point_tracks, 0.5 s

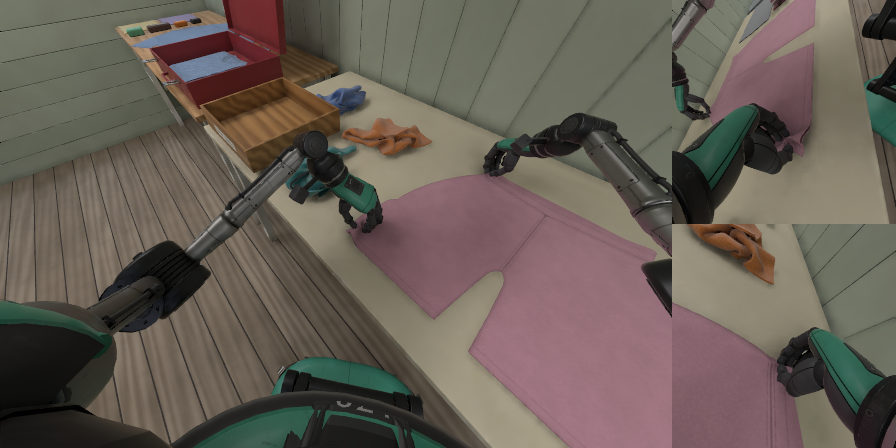R 449 -145 643, 3 58 81, -15 -80 58, 2, tips 17 46 117, 21 60 123, 4 66 123, -12 68 122, -28 71 109. L 52 3 547, 4 58 81, -94 -25 22, 14, tips 17 -39 120, 21 -68 124, 4 -69 124, -12 -68 122, -28 -71 109. Base. Head 10 45. Camera 459, -3 -59 -81
0: (518.0, 134.8, 0.546)
1: (493.6, 175.2, 0.637)
2: (489.3, 170.0, 0.650)
3: (0.017, 0.046, 0.117)
4: (0.021, 0.060, 0.123)
5: (0.004, 0.066, 0.123)
6: (-0.012, 0.068, 0.122)
7: (-0.028, 0.071, 0.109)
10: (358.6, 189.7, 0.450)
11: (349.7, 222.6, 0.551)
12: (363.0, 226.0, 0.543)
13: (0.017, -0.039, 0.120)
14: (0.021, -0.068, 0.124)
15: (0.004, -0.069, 0.124)
16: (-0.012, -0.068, 0.122)
17: (-0.028, -0.071, 0.109)
base: (0.000, 0.000, 0.000)
head: (0.175, 0.785)

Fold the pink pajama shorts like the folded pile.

0: (517.4, 136.0, 0.549)
1: (493.4, 176.3, 0.639)
2: (488.7, 170.6, 0.653)
3: (0.016, 0.039, 0.121)
4: (0.020, 0.057, 0.123)
5: (0.004, 0.062, 0.123)
6: (-0.012, 0.059, 0.122)
7: (-0.027, 0.061, 0.109)
10: (358.1, 190.9, 0.454)
11: (350.6, 223.7, 0.554)
12: (360.5, 226.3, 0.548)
13: (0.016, -0.041, 0.121)
14: (0.021, -0.061, 0.124)
15: (0.004, -0.063, 0.124)
16: (-0.012, -0.061, 0.122)
17: (-0.028, -0.064, 0.109)
